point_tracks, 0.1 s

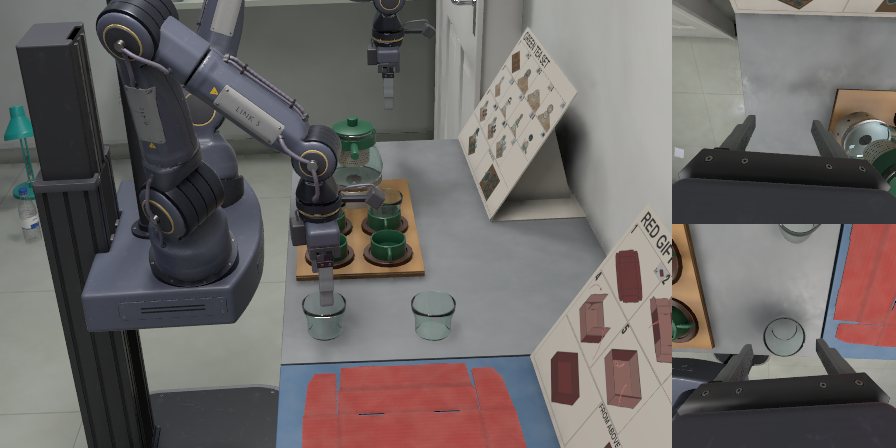R -22 91 1462, 3 88 48, 15 47 -87, 90. L 116 -281 2023, 3 88 47, -3 47 -88, 80. Base. Camera 871, -3 -88 -48
0: (318.4, 213.7, 1.404)
1: (316.9, 262.7, 1.510)
2: (326.1, 299.1, 1.414)
10: (387.2, 42.5, 1.967)
11: (387.9, 103.7, 1.979)
12: (387.2, 87.7, 2.068)
base: (0.000, 0.000, 0.000)

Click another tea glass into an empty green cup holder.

0: (318.8, 220.5, 1.411)
1: (317.6, 269.2, 1.516)
2: (326.8, 305.5, 1.420)
10: (387.1, 42.5, 1.967)
11: (387.8, 103.7, 1.979)
12: (387.1, 87.7, 2.068)
